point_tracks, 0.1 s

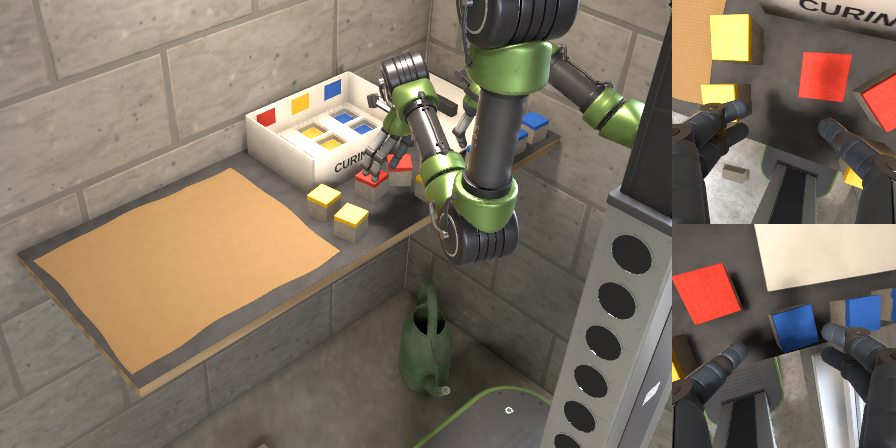R 301 -196 1717, 6 53 84, 79 -55 29, 66, tips 0 -42 145, 12 41 146, -12 41 146. L 94 -113 1610, -32 77 55, 60 -29 75, 62, tips 0 40 145, 12 -39 147, -12 -39 147. Base. Camera 1025, 1 -78 -63
0: (482.3, 92.9, 1.616)
1: (461.9, 141.1, 1.705)
2: (491.6, 120.4, 1.730)
3: (0.000, -0.042, 0.145)
4: (0.012, 0.041, 0.146)
5: (-0.012, 0.041, 0.146)
10: (404.1, 115.1, 1.543)
11: (393.4, 161.2, 1.640)
12: (370.5, 171.1, 1.579)
13: (0.000, 0.040, 0.145)
14: (0.012, -0.039, 0.147)
15: (-0.012, -0.039, 0.147)
base: (0.000, 0.000, 0.000)

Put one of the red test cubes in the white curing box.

0: (488.9, 93.6, 1.628)
1: (466.9, 141.4, 1.716)
2: (495.2, 119.7, 1.745)
3: (0.000, -0.043, 0.145)
10: (390.8, 108.5, 1.555)
11: (387.1, 152.7, 1.655)
12: (365.5, 165.4, 1.604)
13: (0.000, 0.033, 0.145)
14: (0.012, -0.034, 0.146)
15: (-0.012, -0.034, 0.146)
